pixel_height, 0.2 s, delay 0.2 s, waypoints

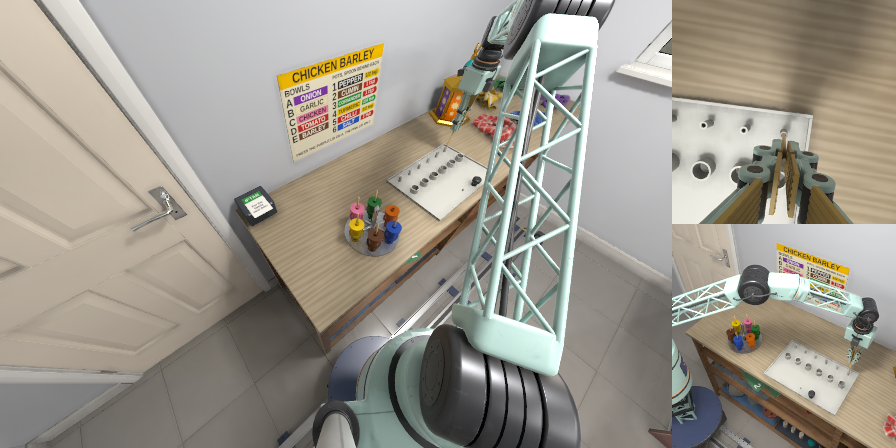R 562 585 980, 0 100 0, 78 0 62, 4. Base. Camera 736, 0 81 58, 100 0 0

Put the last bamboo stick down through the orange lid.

R460114201500500500496 B500500500
